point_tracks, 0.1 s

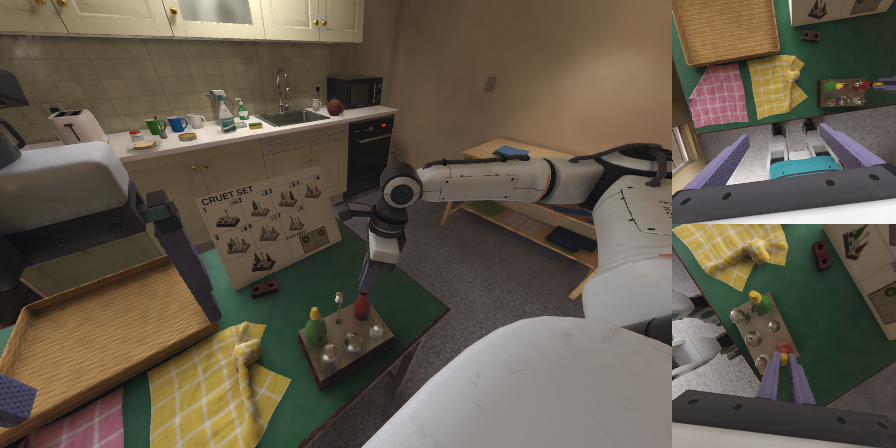R 68 138 528, -14 78 61, 9 -60 80, 15. L -187 110 201, 0 80 60, 81 -35 46, 128. Base. Head -35 37. Camera 606, 0 -80 -60
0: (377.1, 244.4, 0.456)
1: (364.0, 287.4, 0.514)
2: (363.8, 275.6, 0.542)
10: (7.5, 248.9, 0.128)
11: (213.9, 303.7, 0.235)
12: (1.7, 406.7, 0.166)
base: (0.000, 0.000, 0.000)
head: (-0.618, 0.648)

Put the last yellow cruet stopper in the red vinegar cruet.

0: (376.8, 245.6, 0.459)
1: (363.8, 287.0, 0.520)
2: (363.7, 277.3, 0.543)
10: (7.5, 249.1, 0.128)
11: (213.9, 303.8, 0.235)
12: (1.7, 406.8, 0.166)
